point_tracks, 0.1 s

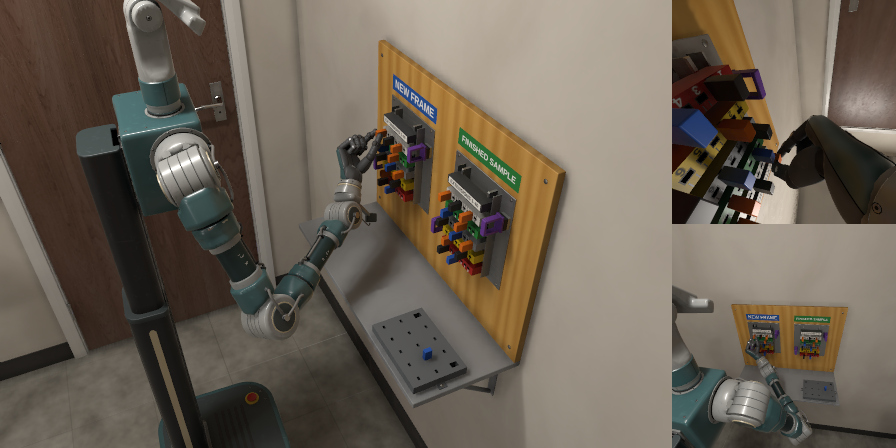R 97 -221 1500, 61 -77 -19, -46 -54 70, 2, tips 17 33 125, 17 57 126, 6 45 62, -10 43 56, -22 42 51. Base. Camera 1974, -3 -79 -62
0: (344.5, 172.4, 1.523)
1: (376.2, 136.6, 1.492)
2: (371.6, 132.7, 1.508)
3: (0.017, 0.033, 0.125)
4: (0.017, 0.057, 0.126)
5: (0.006, 0.045, 0.062)
6: (-0.010, 0.043, 0.056)
7: (-0.022, 0.042, 0.051)
base: (0.000, 0.000, 0.000)

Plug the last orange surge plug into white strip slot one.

0: (344.1, 172.3, 1.523)
1: (376.0, 136.6, 1.491)
2: (371.0, 132.3, 1.508)
3: (0.017, 0.031, 0.125)
4: (0.017, 0.059, 0.126)
6: (-0.011, 0.043, 0.056)
